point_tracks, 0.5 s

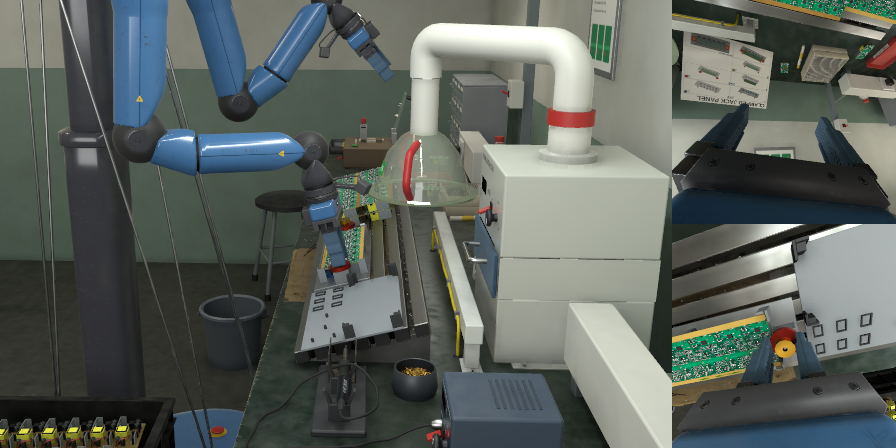R 6 65 1596, 26 93 26, -11 29 -95, 33. L 121 -380 1951, 64 68 34, -2 -43 90, 94. Base. Camera 608, 0 -96 -28
0: (322.5, 199.3, 1.565)
1: (339.5, 251.2, 1.621)
2: (336.7, 259.9, 1.571)
10: (353.4, 30.7, 1.909)
11: (382.7, 62.5, 2.002)
12: (386.4, 74.4, 1.899)
base: (0.000, 0.000, 0.000)

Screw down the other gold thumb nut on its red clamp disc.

0: (322.1, 199.4, 1.566)
1: (338.3, 253.9, 1.606)
2: (337.2, 257.2, 1.587)
10: (353.4, 30.7, 1.910)
11: (382.7, 62.5, 2.002)
12: (386.4, 74.4, 1.899)
